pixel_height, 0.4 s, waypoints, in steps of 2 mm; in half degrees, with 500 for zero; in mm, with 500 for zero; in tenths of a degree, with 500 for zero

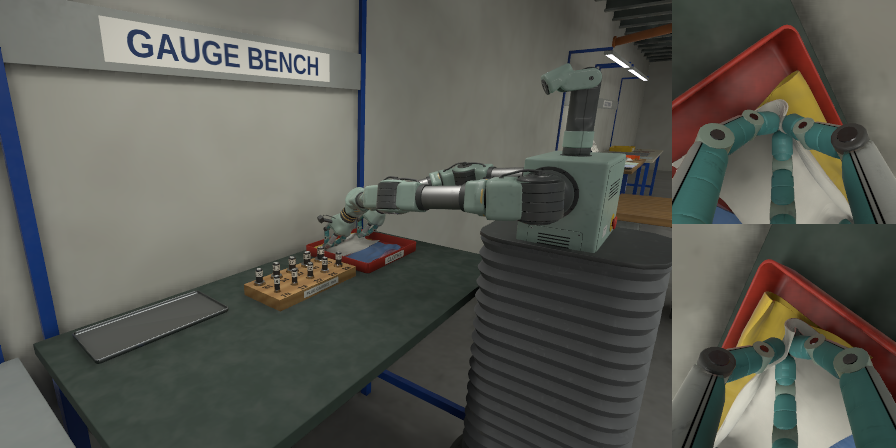R 103 471 1593, -46 79 41, 59 62 -52, 6, tips 0 -8 146, 10 7 147, -10 7 147. L -30 467 1443, -46 78 42, -59 -62 52, 4, tips 0 7 146, 10 -7 147, -9 -7 147. Base. Camera 1372, 0 26 97, 100 0 0

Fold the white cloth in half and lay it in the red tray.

R360232451500500500494t500505497i499498499m501498499 L328243452500500500496t500495497i499502500m501502500 B500500500
